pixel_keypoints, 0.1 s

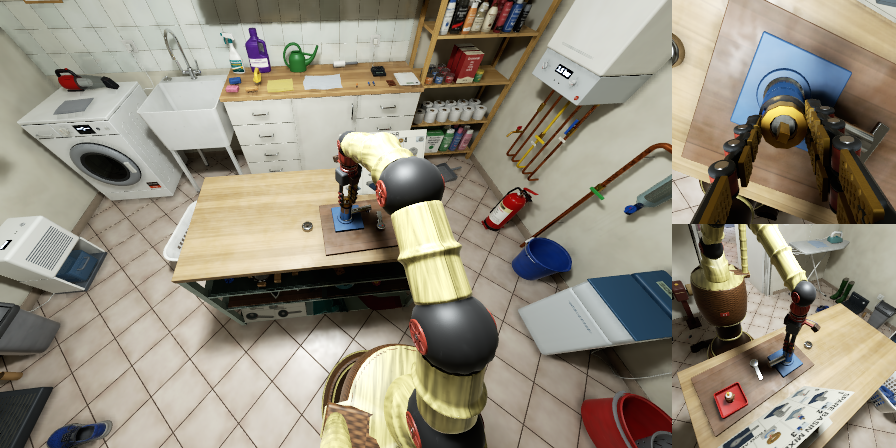R 46 -103 974, 0 58 82, 82 -47 33, 40. Camera 1736, 0 -58 -81

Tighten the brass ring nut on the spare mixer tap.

R511432501503468498516457503
